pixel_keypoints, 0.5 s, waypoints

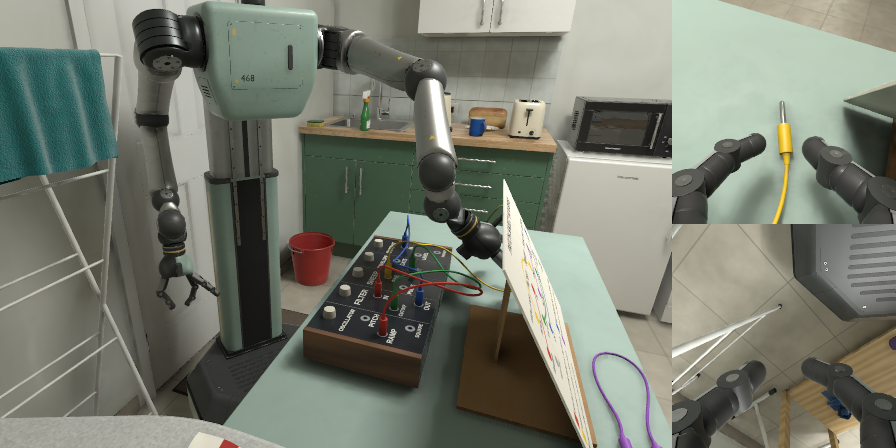R -454 227 1193, 1 97 24, 85 -13 51, 25, tips 0 -22 145, 23 102 129, 0 20 147, -23 102 129. L 398 102 914, 76 61 23, -3 39 -92, 26, tips 0 23 145, 23 -102 129, 0 -21 147, -23 -103 129. Base. Camera 1281, 1 -93 -36

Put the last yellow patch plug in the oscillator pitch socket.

R340556500334617499353611502t500500500i500500500m500501500r500500500 L642549514682603513673585519t500500500i500500501m500500500r500500500
